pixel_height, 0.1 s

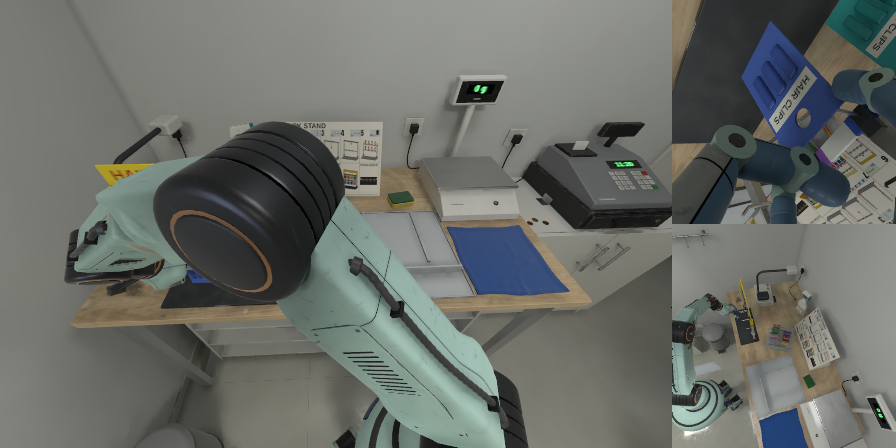R -359 508 351, -6 86 51, -4 -51 86, 58, tips 0 28 103, 36 21 147, -36 21 147. Base. Camera 677, 0 71 71, 100 0 0

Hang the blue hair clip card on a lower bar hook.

R187268168502502502485t500500500i496499499m505500499 B500500500
